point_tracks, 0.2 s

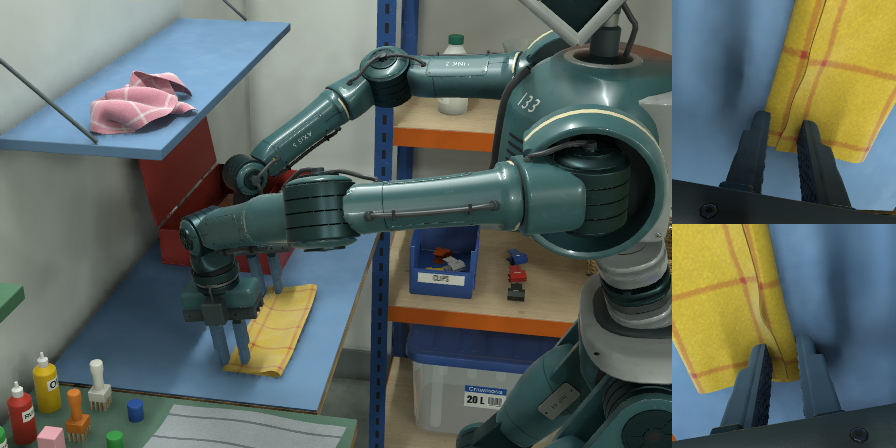R -115 108 1617, 16 91 39, -97 8 23, 20. L -155 200 1419, 15 91 39, 97 -7 -23, 22. Base. Camera 799, 0 -91 -42
0: (254.8, 222.6, 1.570)
1: (279.5, 284.5, 1.613)
2: (257.5, 286.0, 1.622)
10: (217.6, 284.4, 1.372)
11: (246.5, 353.6, 1.414)
12: (220.6, 354.5, 1.424)
base: (0.000, 0.000, 0.000)

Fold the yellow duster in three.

0: (256.3, 222.9, 1.569)
1: (279.5, 284.9, 1.613)
2: (260.9, 286.2, 1.620)
10: (219.1, 284.8, 1.371)
11: (245.8, 354.0, 1.414)
12: (225.0, 354.8, 1.422)
